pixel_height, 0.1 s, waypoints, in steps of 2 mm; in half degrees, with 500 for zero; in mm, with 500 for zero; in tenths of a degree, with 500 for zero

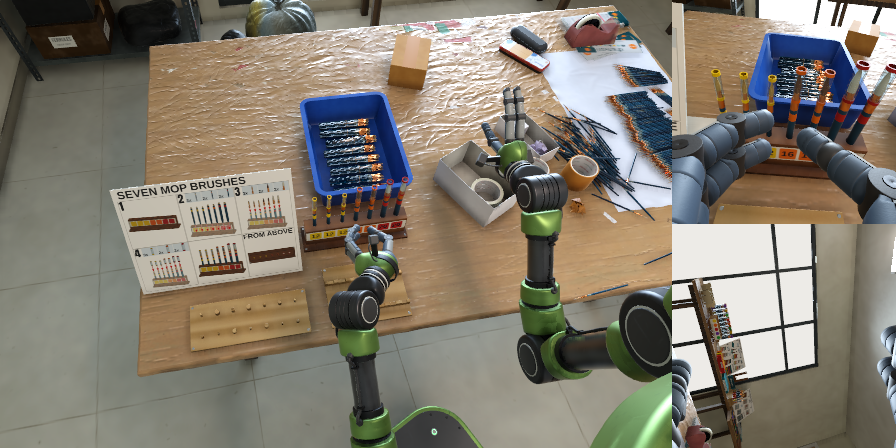R 393 752 763, -17 -26 95, 4 -97 -25, 126, tips 0 -75 146, 12 74 147, -12 74 147. L 94 911 533, -17 37 91, 98 0 18, 16, tips 0 18 146, 12 -16 147, -12 -16 147. Base. Camera 1912, 3 85 52, 100 -3 0

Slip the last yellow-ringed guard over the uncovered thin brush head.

done
